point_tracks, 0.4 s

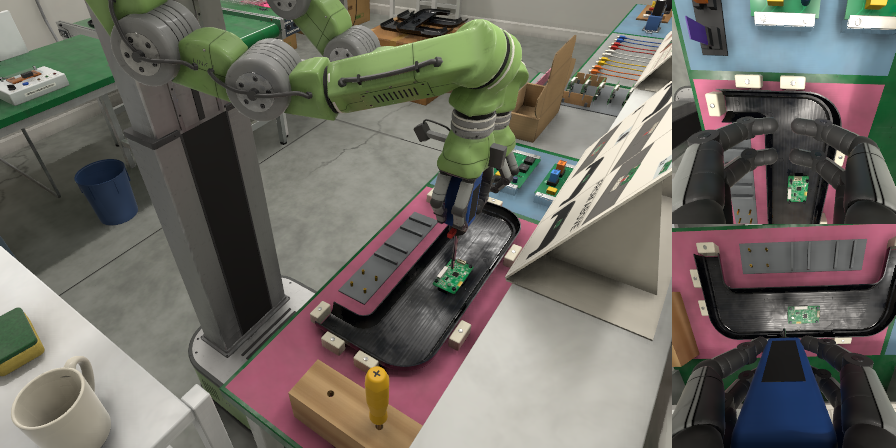R 202 -20 760, 6 77 64, 61 -53 59, 35, tips 19 -25 146, 18 26 146, -18 26 146, -18 -25 146. L 320 -84 1016, 6 77 64, 79 35 -50, 12, tips 18 14 131, 18 -14 131, -18 -14 130, -18 14 130. Base. Camera 1477, -7 -77 -64
0: (468.1, 146.3, 0.683)
1: (451.0, 219.6, 0.744)
2: (466.4, 202.0, 0.776)
3: (0.019, -0.025, 0.146)
4: (0.018, 0.026, 0.146)
5: (-0.018, 0.026, 0.146)
6: (-0.018, -0.025, 0.146)
10: (490.1, 135.3, 0.939)
11: (489.0, 186.5, 1.008)
12: (475.2, 182.1, 1.024)
13: (0.018, 0.014, 0.131)
14: (0.018, -0.014, 0.131)
15: (-0.018, -0.014, 0.130)
16: (-0.018, 0.014, 0.130)
base: (0.000, 0.000, 0.000)

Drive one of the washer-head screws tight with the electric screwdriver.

0: (472.4, 160.0, 0.714)
1: (458.3, 226.9, 0.779)
2: (469.0, 214.2, 0.802)
3: (0.018, 0.000, 0.136)
4: (0.018, -0.011, 0.130)
5: (-0.018, -0.010, 0.130)
6: (-0.018, 0.010, 0.130)
10: (490.1, 135.3, 0.939)
11: (489.0, 186.5, 1.008)
12: (475.1, 182.0, 1.024)
14: (0.018, -0.013, 0.131)
